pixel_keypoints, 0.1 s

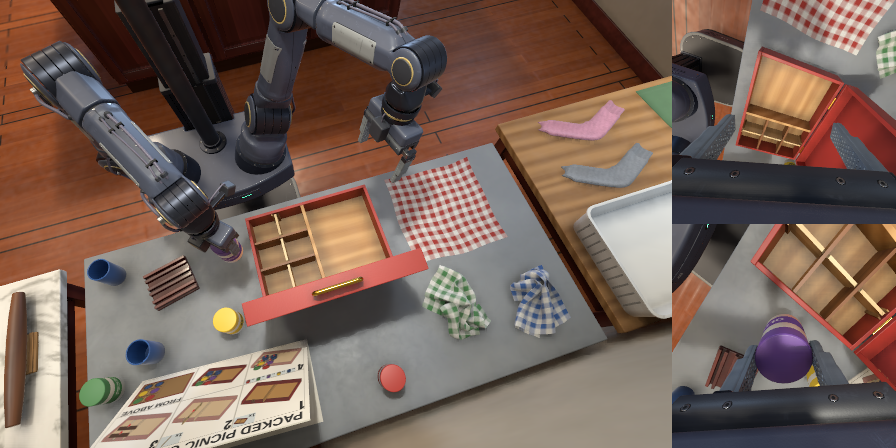R -268 47 804, 1 37 93, 89 42 -18, 57. L 94 -145 726, -16 48 86, 54 78 -33, 110. Base. Camera 1730, -2 -38 -93

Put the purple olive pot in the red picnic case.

R387491492391512492416530493 L560335500 B500500500
